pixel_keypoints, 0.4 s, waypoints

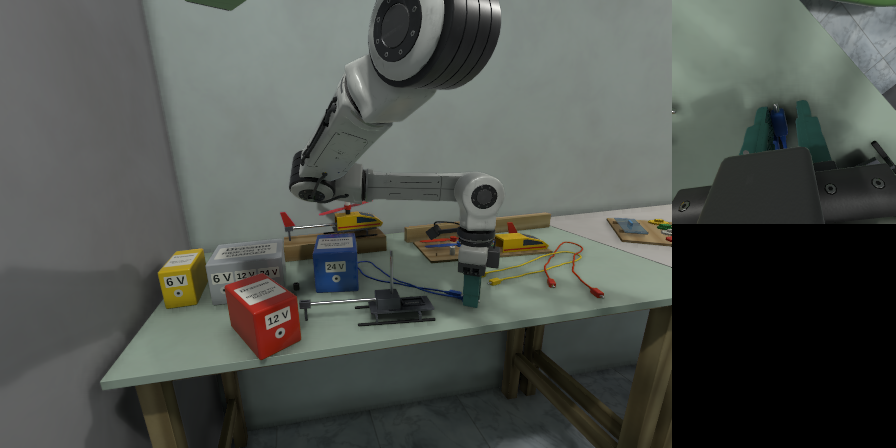R 288 155 673, 6 96 27, -48 27 -83, 25. Base. Camera 369, -6 -96 -28

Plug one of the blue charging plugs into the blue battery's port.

R631528508629599507626614508
